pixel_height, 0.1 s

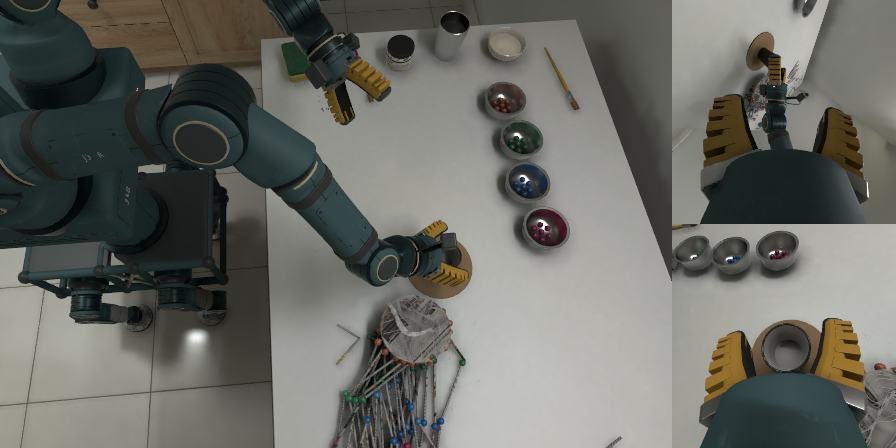R 215 817 272, 79 57 25, 31 -1 -95, 69. L 53 669 490, 60 47 -65, 56 -82 -8, 71. Camera 896, 0 93 37, 100 -1 0

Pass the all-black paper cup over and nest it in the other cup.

R441251102500500500499 L363105227500500500499
